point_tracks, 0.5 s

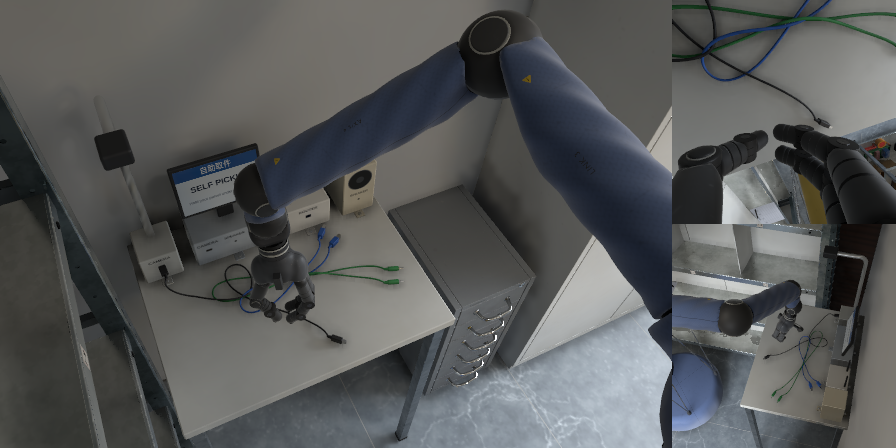R -95 186 1212, 12 75 65, 99 -11 -5, 8, tips 0 -32 176, 15 -4 167, -15 0 170. Base. Camera 1166, 2 -62 -78
0: (279.7, 271.3, 1.135)
1: (283.6, 311.8, 1.213)
2: (296.6, 310.4, 1.212)
3: (0.000, -0.032, 0.176)
4: (0.015, -0.004, 0.167)
5: (-0.015, 0.000, 0.170)
base: (0.000, 0.000, 0.000)

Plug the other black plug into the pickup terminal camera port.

0: (301.4, 269.6, 1.154)
1: (299.2, 313.7, 1.222)
2: (310.5, 308.4, 1.233)
3: (0.000, -0.033, 0.176)
4: (0.015, -0.004, 0.166)
5: (-0.015, -0.001, 0.171)
